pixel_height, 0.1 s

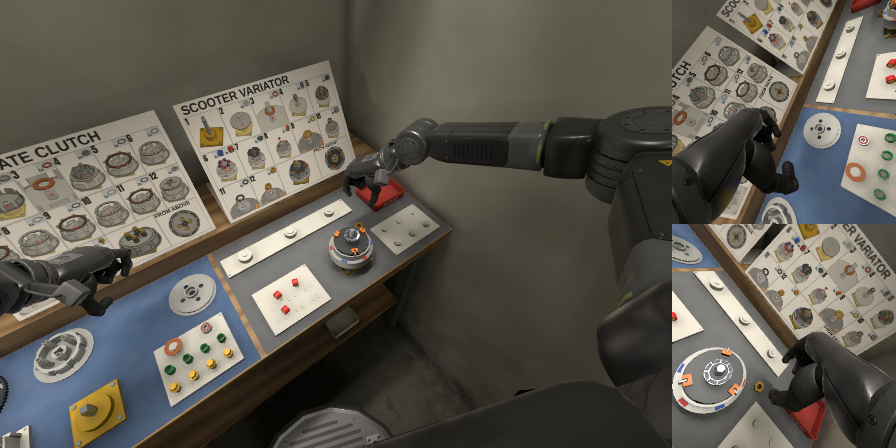R 59 525 524, 0 100 0, -83 0 56, 29, tips 15 16 124, 15 77 125, 7 43 74, -10 40 66, -21 39 60. L -401 503 261, 0 100 0, -8 0 -100, 26, tips 16 -18 106, 16 -75 107, 6 -43 74, -10 -40 66, -22 -39 60. Base. Head -15 50. Camera 665, 0 77 64, 100 0 0

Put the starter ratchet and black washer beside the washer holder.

R356208144499516500501t500500500i500500500m500500500r500500500l500500500 L119289162500500500501t500500500i500500500m500500500r500500500l501500499 B500500500 E500500
